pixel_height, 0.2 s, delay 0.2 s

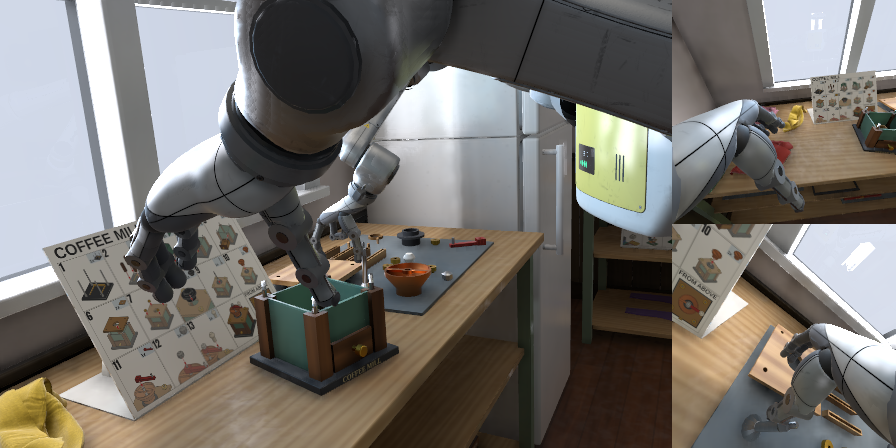R -26 376 1302, 0 100 1, -86 -1 51, 78, tips 11 4 134, 26 98 135, 7 98 136, -11 44 71. L -75 131 426, 8 86 51, 94 10 -32, 104, tips 9 10 133, 25 -112 135, 6 -113 135, -11 -113 131. Base. Camera 473, -2 23 97, 100 8 0

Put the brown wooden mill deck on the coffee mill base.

R334256076499498499499t500500500i500500500m500500500r500500500 L250272343500500500500 B500500500
